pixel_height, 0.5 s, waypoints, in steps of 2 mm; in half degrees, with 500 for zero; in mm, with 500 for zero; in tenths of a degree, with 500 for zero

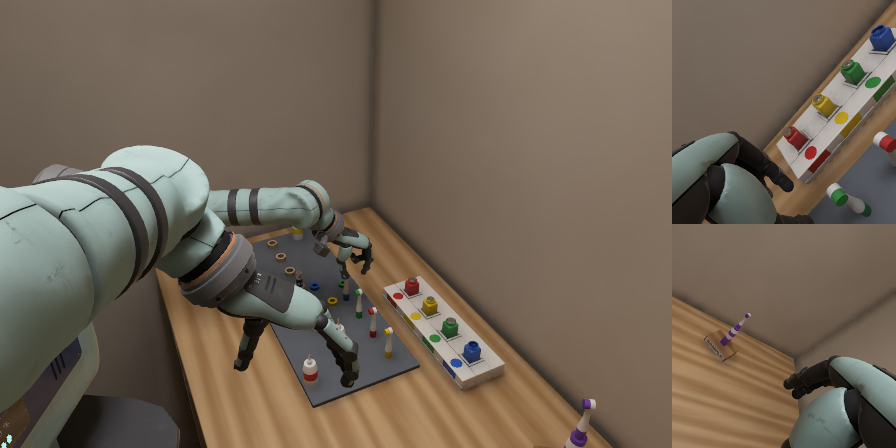R -45 381 350, 0 100 0, 99 0 -10, 81, tips 13 -10 103, 18 89 104, 3 90 105. L 28 678 872, -1 100 0, -92 -1 -39, 15, tips 13 -20 104, 13 -58 106, 6 -37 62. Base. Camera 1586, -1 54 84, 100 2 0

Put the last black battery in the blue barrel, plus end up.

R293364602500500500500 L299259447500477499501t500500500i500500500m500501500 B500500500
